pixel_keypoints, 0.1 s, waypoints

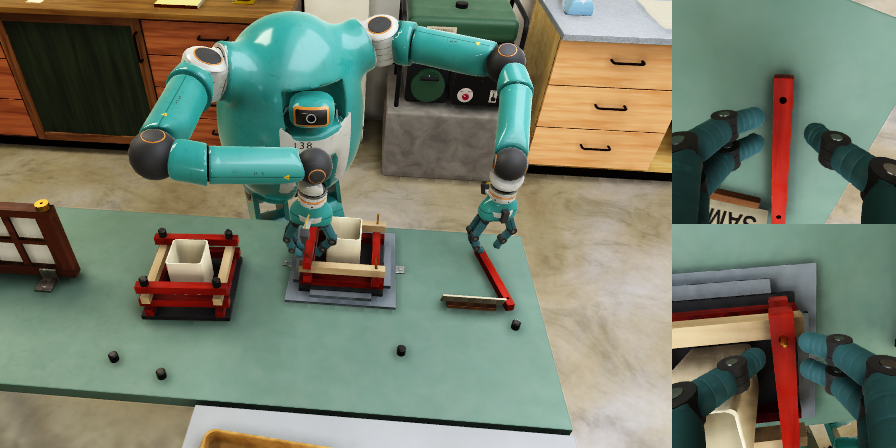R -61 57 1209, -8 73 68, -99 -13 2, 25, tips 0 -22 144, 12 19 145, -12 19 146. L 370 48 1309, -2 76 66, 99 -10 14, 30, tips 0 24 146, 12 -22 146, -12 -23 147. Base. Camera 945, 1 -76 -65

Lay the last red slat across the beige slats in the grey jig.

R470470482479533483455529483t500500500i500502501m500502501 L661471500658527500641530501t500500500i500500500m500500500 B499500500
